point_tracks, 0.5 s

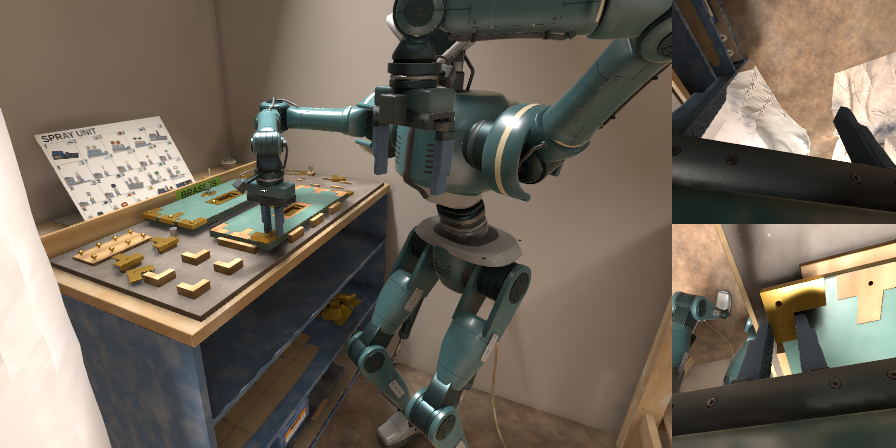R -153 13 979, 1 92 39, -89 -17 42, 24. L 103 -71 578, 1 92 39, 55 32 -77, 110. Base. Camera 461, -1 -92 -39
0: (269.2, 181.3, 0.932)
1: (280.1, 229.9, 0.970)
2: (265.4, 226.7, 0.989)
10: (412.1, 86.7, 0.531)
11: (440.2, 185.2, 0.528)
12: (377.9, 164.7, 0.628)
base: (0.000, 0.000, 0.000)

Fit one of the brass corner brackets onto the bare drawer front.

0: (269.3, 184.6, 0.940)
1: (278.4, 232.4, 0.980)
2: (267.1, 229.9, 0.994)
10: (412.1, 86.8, 0.531)
11: (440.2, 185.2, 0.528)
12: (378.0, 164.8, 0.628)
